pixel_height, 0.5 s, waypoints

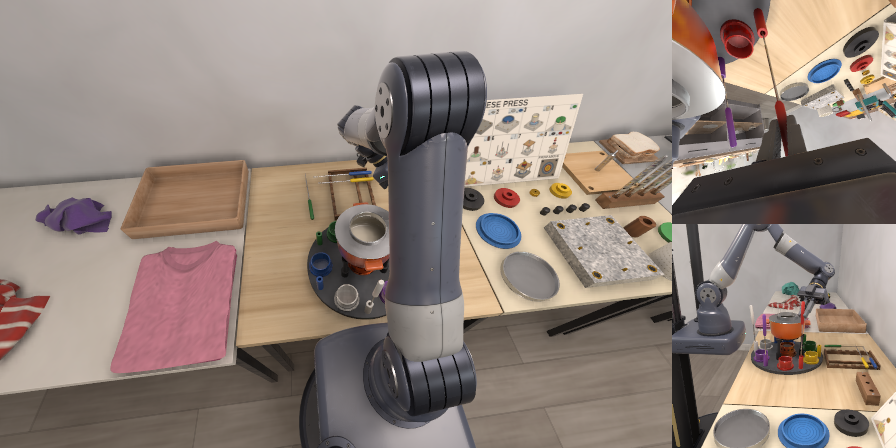R 204 513 471, 70 64 -30, 39 0 92, 12. Base. Head -7 54. Camera 764, 0 81 58, 100 0 0

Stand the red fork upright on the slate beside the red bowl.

R414191245500500500488 B500500500
